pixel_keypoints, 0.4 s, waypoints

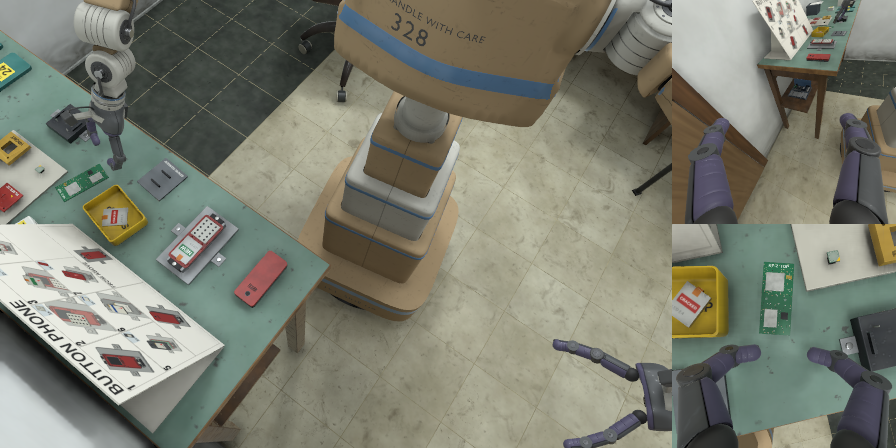R -509 -151 1039, -39 62 68, -63 -72 28, 48, tips 0 -33 130, 0 32 130. L 352 256 721, -92 10 39, 14 -83 54, 126, tips 0 75 146, 0 -74 147. Base. Camera 951, 7 -41 -91

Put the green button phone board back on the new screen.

R244365475250446475234409478t500499500i500501500 L822756500724681500735828500 B500500500
